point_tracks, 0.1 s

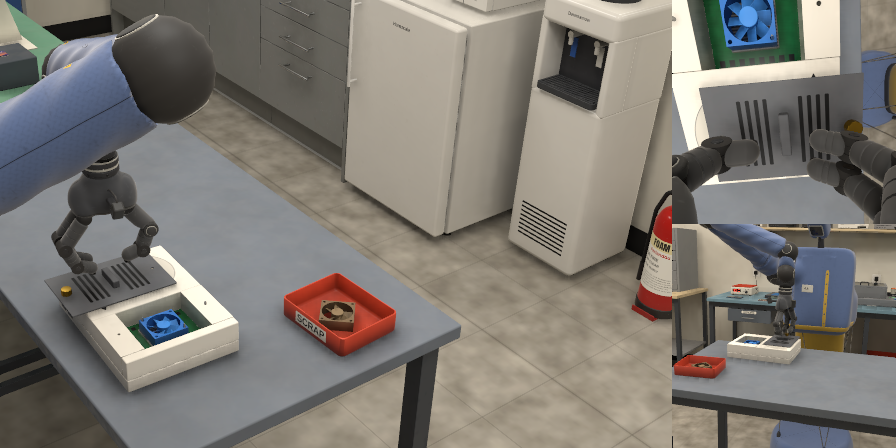R -386 67 1659, -4 86 51, -89 19 -40, 45, tips 0 -35 158, 15 33 160, -15 34 160. Camera 1020, 5 -86 -51
0: (102.4, 200.7, 1.599)
1: (126.8, 258.4, 1.673)
2: (88.9, 266.5, 1.646)
3: (0.000, -0.035, 0.158)
4: (0.015, 0.033, 0.160)
5: (-0.015, 0.034, 0.160)

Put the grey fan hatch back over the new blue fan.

0: (102.0, 201.4, 1.599)
1: (122.9, 259.7, 1.671)
2: (92.1, 266.3, 1.649)
3: (0.000, -0.025, 0.158)
4: (0.015, 0.025, 0.160)
5: (-0.015, 0.025, 0.160)
